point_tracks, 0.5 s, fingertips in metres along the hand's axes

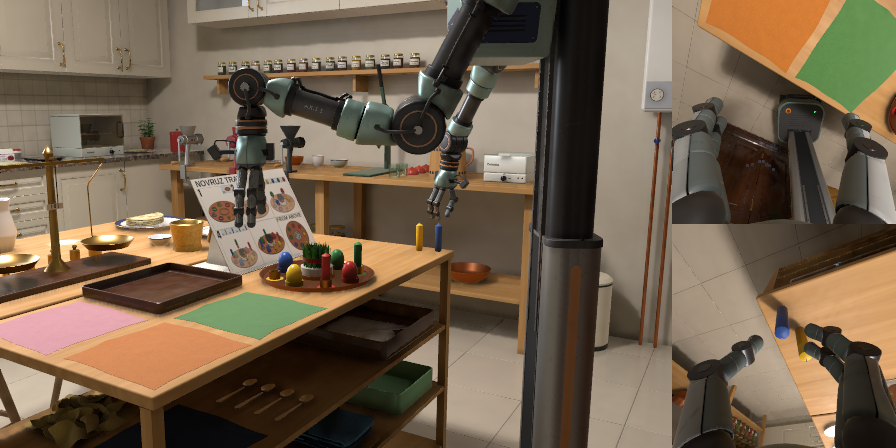R 341 -33 2089, -10 95 29, -73 12 -67, 45, tips 0 -32 146, 12 30 146, -12 30 147. L -157 -21 1235, 0 98 18, 9 -18 98, 126, tips 0 75 145, 12 -74 147, -12 -74 147. Base. Camera 1226, 0 -98 -18
0: (446.3, 176.6, 2.055)
1: (447.0, 211.7, 2.111)
2: (434.4, 214.0, 2.067)
3 thumb: (0.000, -0.032, 0.146)
4 index: (0.012, 0.030, 0.146)
5 middle: (-0.012, 0.030, 0.147)
10: (251.0, 148.8, 1.213)
11: (260.4, 206.2, 1.306)
12: (244.1, 218.4, 1.163)
13 thumb: (0.000, 0.075, 0.145)
14 index: (0.012, -0.074, 0.147)
15 middle: (-0.012, -0.074, 0.147)
base: (0.000, 0.000, 0.000)

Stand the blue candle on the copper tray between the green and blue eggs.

0: (446.2, 179.1, 2.057)
1: (447.0, 214.0, 2.114)
2: (434.4, 216.4, 2.070)
3 thumb: (0.000, -0.031, 0.146)
10: (250.7, 148.9, 1.213)
11: (260.2, 206.3, 1.306)
12: (243.8, 218.6, 1.163)
